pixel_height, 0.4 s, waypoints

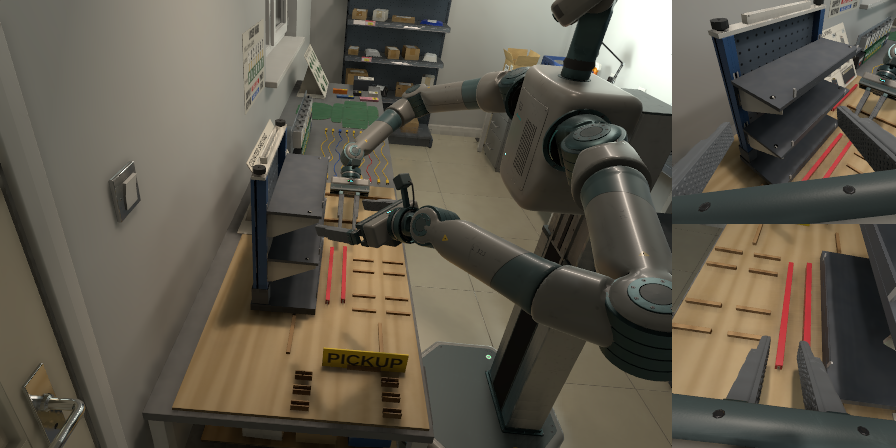R 91 766 1221, -3 64 -77, -100 0 4, 34. L 57 505 844, -57 39 72, 74 -13 65, 128. Base. Camera 861, 4 53 85, 100 -7 0

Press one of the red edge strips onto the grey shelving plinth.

R346230081500500500494 L345216356 B500500500
